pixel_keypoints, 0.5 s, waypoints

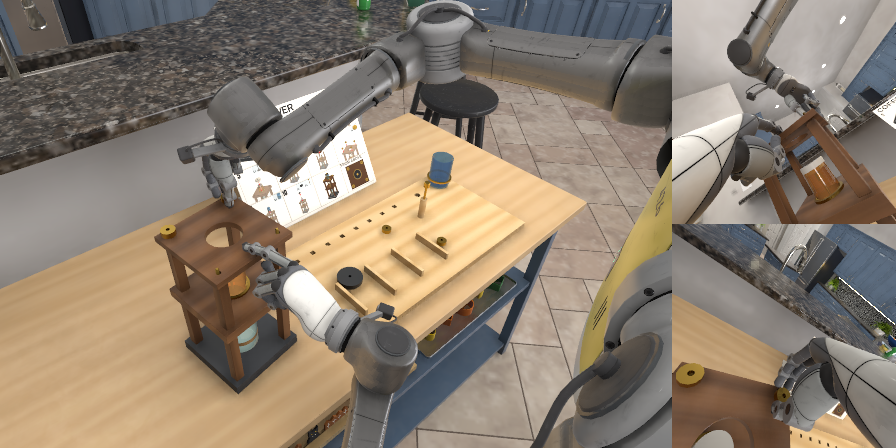R -196 -52 843, -2 76 65, -49 -57 65, 20, tips 16 32 133, 26 66 134, 9 71 134, -11 45 61. L -120 101 776, -76 6 64, 40 83 39, 0, tips 27 -85 102, 31 -118 131, 5 -44 70, -11 -40 63. Base. Camera 836, 2 -76 -65

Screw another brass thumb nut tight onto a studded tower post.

R379364503399453519379453486t500502501i499500502m498498501r500499511 L478594506428603505423588505t500499500i497520505m500500499r500500500 B500500500
